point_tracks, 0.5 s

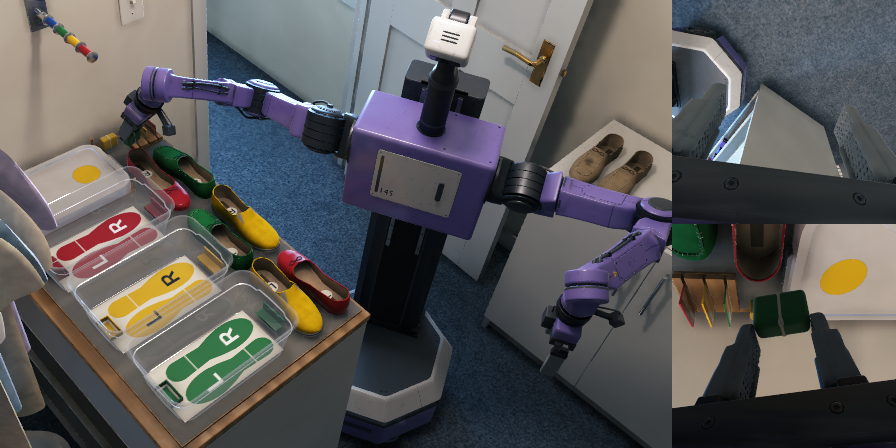R -523 -243 1863, -52 39 76, -48 60 -64, 45. L 447 261 1519, -11 69 72, -30 67 -68, 94. Base. Camera 2204, 11 -69 -72
0: (145.1, 103.1, 1.772)
1: (138.4, 121.0, 1.884)
2: (121.4, 134.2, 1.842)
10: (569.7, 314.3, 1.433)
11: (547.2, 370.8, 1.481)
12: (552.8, 327.8, 1.558)
base: (0.000, 0.000, 0.000)

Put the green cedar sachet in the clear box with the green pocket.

0: (165.4, 133.0, 1.693)
1: (149.6, 153.4, 1.794)
2: (140.2, 170.0, 1.751)
10: (569.6, 314.5, 1.433)
11: (547.1, 371.0, 1.480)
12: (552.7, 327.9, 1.558)
